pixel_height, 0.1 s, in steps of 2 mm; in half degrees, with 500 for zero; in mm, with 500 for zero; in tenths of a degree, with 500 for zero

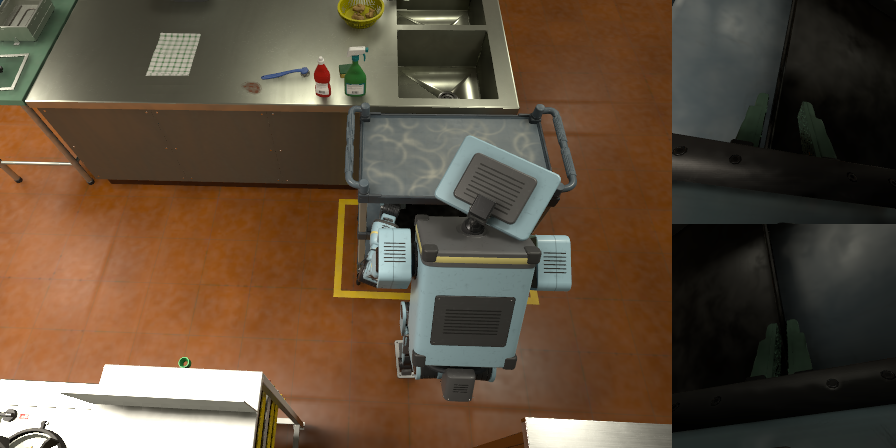R 593 1869 1239, -15 71 68, 97 24 -3, 9. L 216 1839 1189, 16 68 72, 98 -21 -3, 34. Base. Camera 2444, -3 87 50, 100 3 0

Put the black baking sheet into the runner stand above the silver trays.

R470191288500500499491 L393200293496501500500 B500500500
